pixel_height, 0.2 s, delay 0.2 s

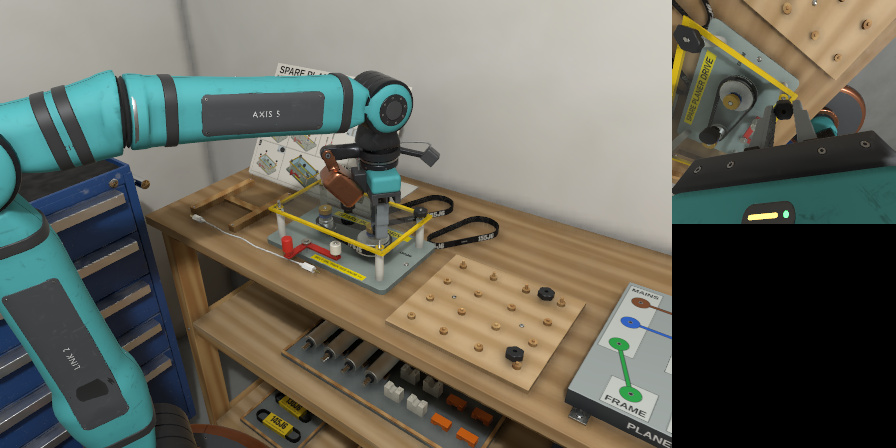R 54 485 798, 0 100 0, 16 0 -99, 25. Camera 612, -2 51 86, 100 5 0

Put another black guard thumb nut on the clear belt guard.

R378230117500500500475
